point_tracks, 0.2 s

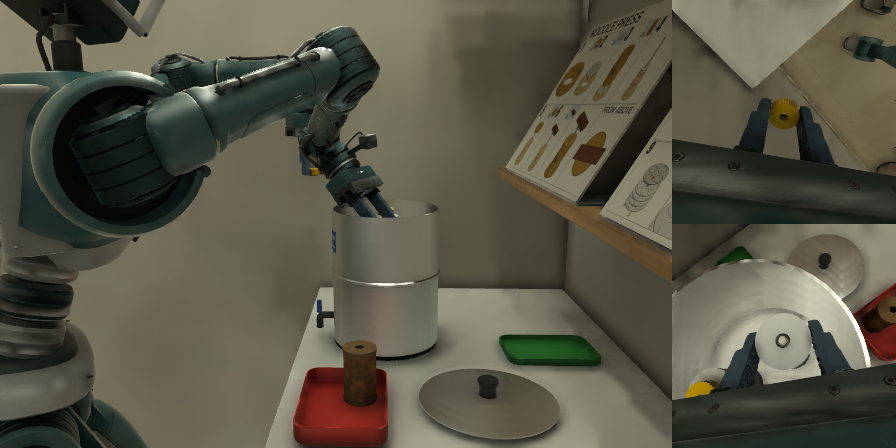R 91 4 1024, 59 79 -18, -50 18 -85, 51. L -49 -121 1251, 1 98 20, -85 12 -51, 29. Base. Camera 448, -2 -98 -20
0: (346.4, 173.8, 1.046)
1: (393.9, 221.8, 1.054)
2: (377.1, 229.1, 0.994)
10: (311.4, 112.6, 1.226)
11: (302.9, 168.9, 1.238)
12: (322.1, 167.4, 1.263)
base: (0.000, 0.000, 0.000)

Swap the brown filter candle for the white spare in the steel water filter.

0: (346.4, 178.9, 1.047)
1: (392.5, 227.4, 1.051)
2: (378.7, 233.6, 1.001)
10: (311.4, 112.6, 1.226)
11: (305.3, 168.7, 1.241)
12: (319.8, 167.6, 1.260)
